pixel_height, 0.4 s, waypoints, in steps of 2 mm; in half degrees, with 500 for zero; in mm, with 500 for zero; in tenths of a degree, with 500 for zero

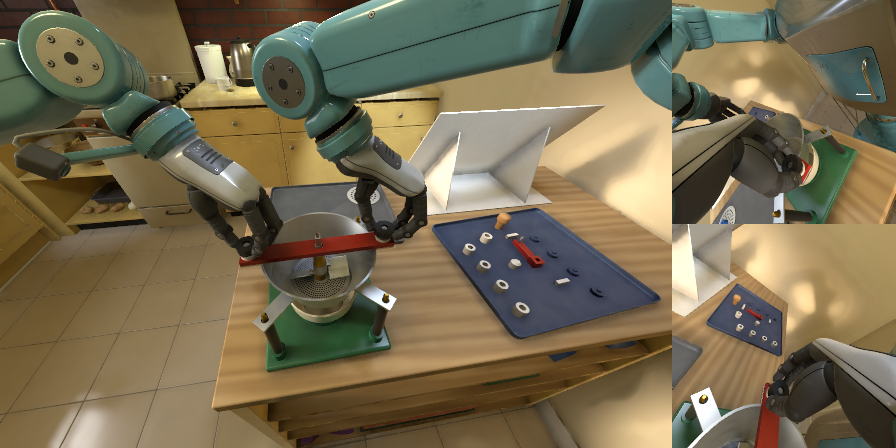R 72 240 258, 0 100 1, 98 0 -20, 20, tips 17 29 124, 24 63 125, 7 66 126. L -123 238 225, 0 100 1, -98 0 20, 21, tips 16 -29 124, 24 -66 125, 6 -64 125. Base. Camera 1299, 0 67 74, 100 0 0

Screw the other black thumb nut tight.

R383225530500431501504t501497500i500502500m500503500 L246241530499432501505t500503500i500498500m500497500 B500500500
